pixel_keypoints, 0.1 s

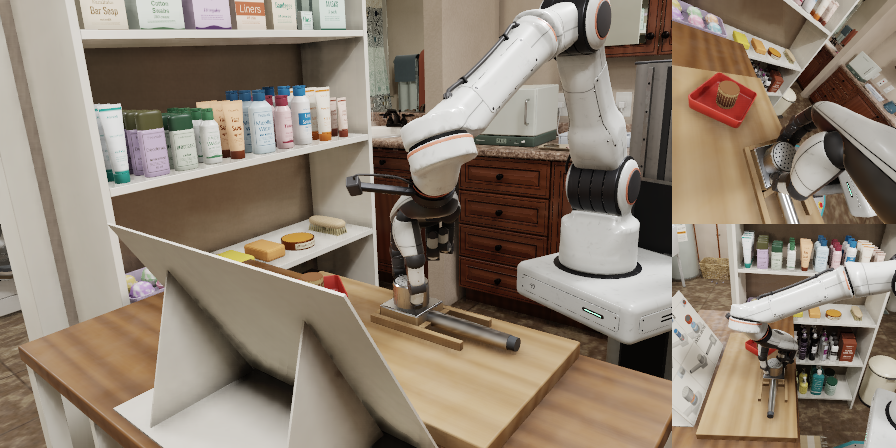R 125 106 909, 5 96 27, 0 -27 96, 51, tips 17 29 176, 34 101 178, 9 102 178, -14 61 80, -31 59 72. Base. Camera 446, -6 -96 -28

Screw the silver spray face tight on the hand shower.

R572490501572603510575584492t507523495i499489498m499489497r500500500l501499500 B500500500
